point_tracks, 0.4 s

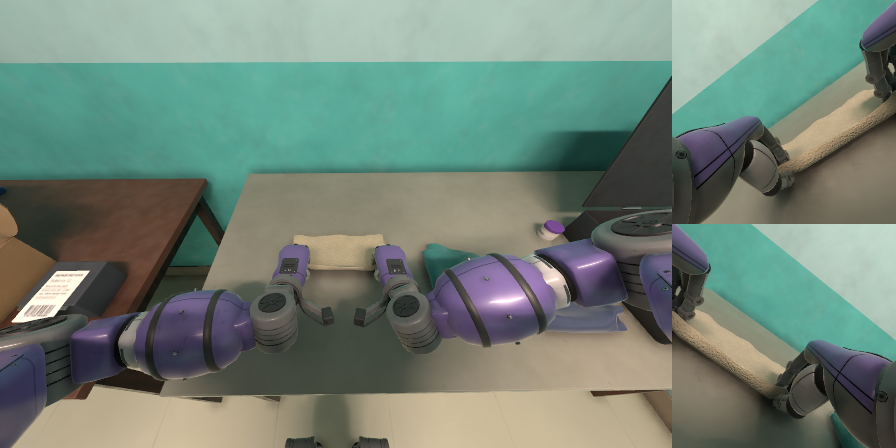R 107 106 565, 0 28 96, 0 -96 28, 3, tips 15 37 124, 23 55 126, 4 56 124, -13 55 122. L -79 105 565, 0 28 96, 0 96 -28, 4, tips 14 -36 124, 21 -55 126, 4 -56 125, -13 -55 122. Base. Head 0 49. Camera 519, 0 -66 -75
0: (388.0, 259.2, 0.449)
1: (377.5, 269.8, 0.561)
2: (377.0, 260.4, 0.568)
3: (0.015, 0.037, 0.124)
4: (0.023, 0.055, 0.126)
5: (0.004, 0.056, 0.124)
6: (-0.013, 0.055, 0.122)
10: (295.3, 258.4, 0.450)
11: (303.4, 269.3, 0.561)
12: (303.7, 259.8, 0.568)
13: (0.014, -0.036, 0.124)
14: (0.021, -0.055, 0.126)
15: (0.004, -0.056, 0.125)
16: (-0.013, -0.055, 0.122)
base: (0.000, 0.000, 0.000)
head: (0.001, 0.852)

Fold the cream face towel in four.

0: (388.3, 258.1, 0.446)
1: (377.9, 273.5, 0.555)
2: (376.9, 255.2, 0.568)
3: (0.015, 0.027, 0.124)
4: (0.021, 0.066, 0.125)
5: (0.004, 0.067, 0.126)
6: (-0.012, 0.067, 0.122)
10: (295.0, 257.3, 0.447)
11: (302.9, 272.8, 0.555)
12: (303.6, 254.7, 0.568)
13: (0.015, -0.027, 0.124)
14: (0.021, -0.067, 0.126)
15: (0.004, -0.067, 0.126)
16: (-0.013, -0.067, 0.122)
